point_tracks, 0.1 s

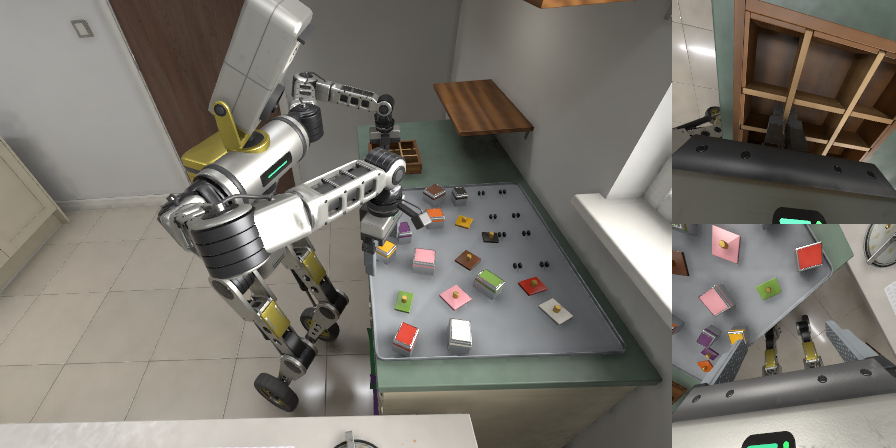R 101 57 736, 8 73 67, -49 62 -62, 110. L 188 -261 1333, 8 73 68, 100 -4 -8, 5. Base. Camera 753, -8 -73 -67
0: (382.3, 206.6, 0.655)
1: (393.2, 230.2, 0.776)
2: (368.9, 270.6, 0.696)
10: (383.7, 127.9, 1.252)
11: (386.5, 156.0, 1.332)
12: (380.0, 156.4, 1.334)
base: (0.000, 0.000, 0.000)

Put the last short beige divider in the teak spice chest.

0: (382.3, 206.5, 0.655)
1: (393.2, 230.2, 0.776)
2: (368.9, 270.6, 0.696)
10: (383.7, 127.9, 1.252)
11: (388.5, 156.0, 1.331)
12: (378.1, 156.5, 1.335)
